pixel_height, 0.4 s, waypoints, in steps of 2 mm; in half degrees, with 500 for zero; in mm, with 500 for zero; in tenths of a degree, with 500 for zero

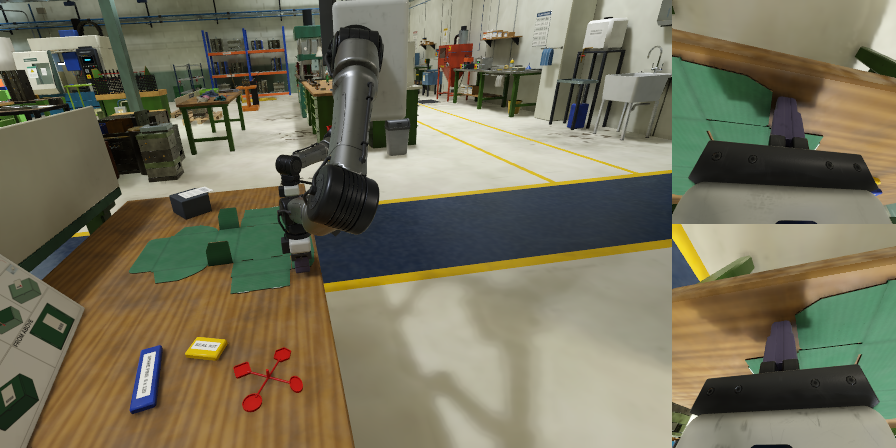R -192 520 1263, 0 100 0, 16 0 -99, 0. L -122 520 837, 0 100 0, 16 0 -99, 0. Base. Camera 1332, -2 43 90, 100 6 0

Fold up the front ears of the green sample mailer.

R293210405500500500500 L301265405500500500501 B500500500
